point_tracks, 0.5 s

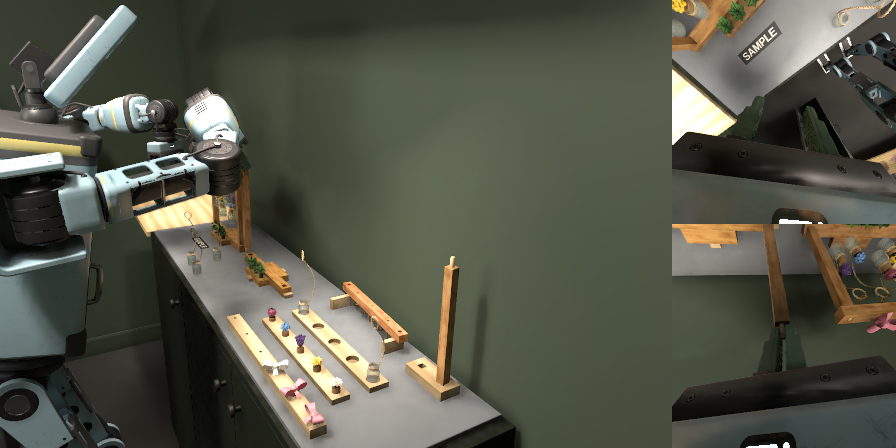R -257 -166 1442, 38 65 66, -72 -24 65, 7. L -516 -134 1579, -1 96 29, -35 27 -90, 51. Base. Camera 602, 1 -95 -31
0: (221.2, 131.3, 1.363)
1: (246.4, 164.8, 1.434)
2: (240.8, 163.3, 1.451)
10: (164.2, 140.3, 1.544)
11: (160.1, 181.7, 1.547)
12: (174.8, 177.2, 1.611)
base: (0.000, 0.000, 0.000)

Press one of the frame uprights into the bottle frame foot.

0: (224.3, 136.0, 1.373)
1: (248.6, 168.9, 1.445)
2: (244.2, 167.7, 1.459)
10: (164.1, 140.3, 1.544)
11: (160.0, 181.6, 1.547)
12: (174.8, 177.1, 1.611)
